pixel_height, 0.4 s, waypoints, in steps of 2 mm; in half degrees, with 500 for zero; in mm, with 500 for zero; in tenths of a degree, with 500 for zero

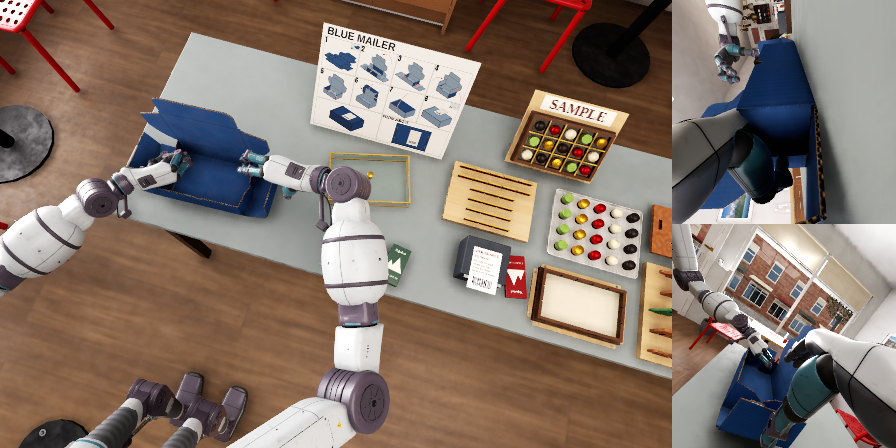R -154 974 410, -47 86 21, -79 -51 35, 116, tips 22 -11 153, 30 125 155, 6 125 154. L -432 1091 548, 23 40 89, -95 28 12, 0, tips 26 -50 133, 28 -69 136, 8 -56 78. Base. Camera 1936, 2 96 29, 100 -2 0

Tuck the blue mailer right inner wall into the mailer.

R275181461503499507490t500505501i500496500m500496500 L181152419504500499500t501486492i502515491m500501501 B500500500
